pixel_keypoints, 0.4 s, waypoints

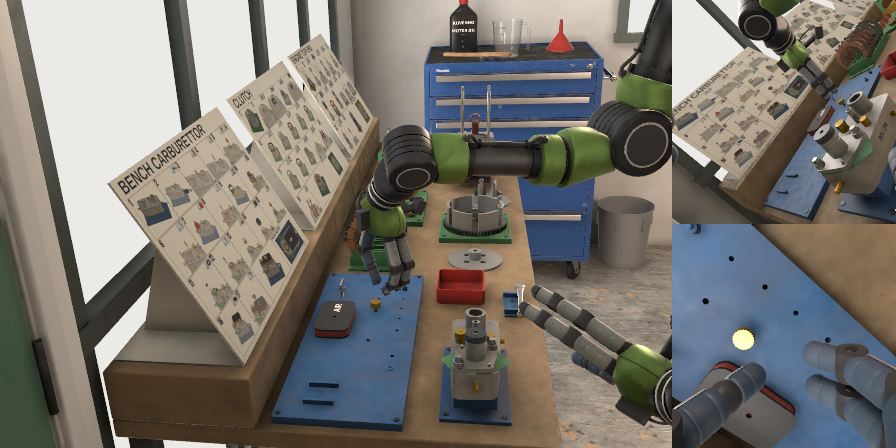R 79 92 1198, 6 93 37, 58 27 -77, 23, tips 0 -20 145, 12 20 146, -12 20 146. L 261 127 842, -57 -33 75, 55 53 64, 126, tips 0 75 145, 12 -74 147, -12 -74 147. Base. Camera 608, -6 -93 -37

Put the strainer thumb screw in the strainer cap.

R534493535528583535545597532t500497501i500501501m500501501 L815738500744700500700618500 B500500500
